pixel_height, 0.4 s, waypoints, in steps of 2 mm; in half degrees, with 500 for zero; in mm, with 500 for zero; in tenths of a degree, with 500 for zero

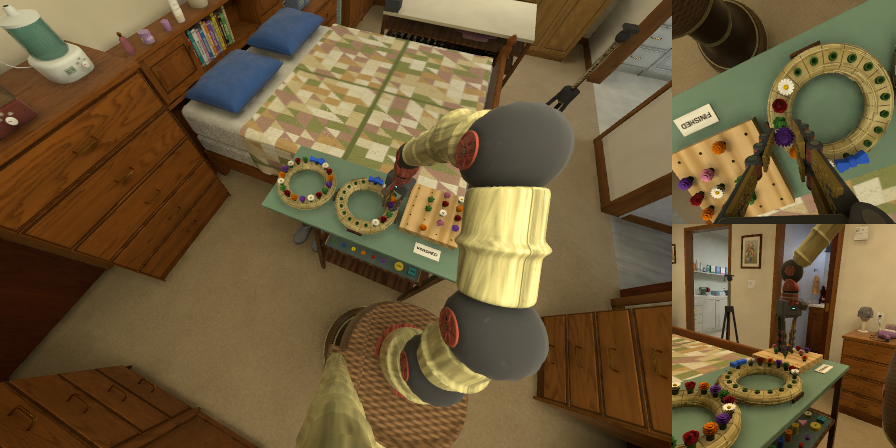R 226 786 483, 1 100 0, -71 1 70, 29. Base. Camera 1717, 0 89 45, 100 0 0

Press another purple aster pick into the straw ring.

R368214463500510501494 B500500500
